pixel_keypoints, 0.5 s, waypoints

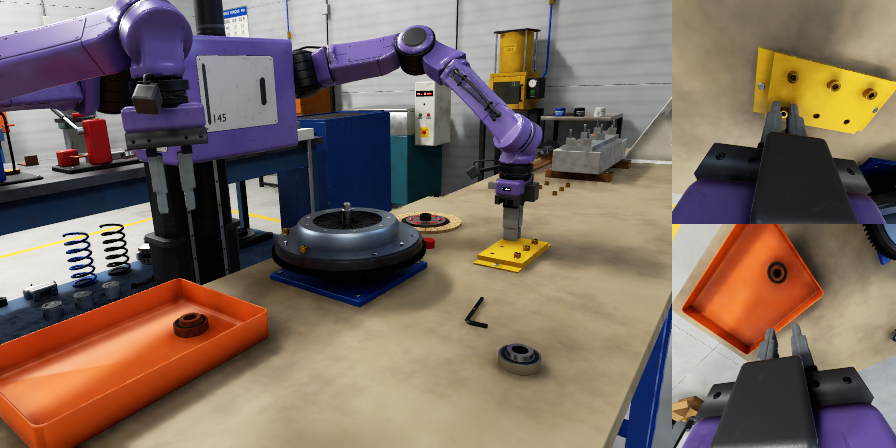R -209 -30 643, 5 96 28, 94 -14 32, 22. L 381 21 1064, 5 96 28, -62 24 -75, 12. Base. Camera 361, -5 -96 -28

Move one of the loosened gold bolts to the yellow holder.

R327323499324467499357461500 L677431500670517495677509505
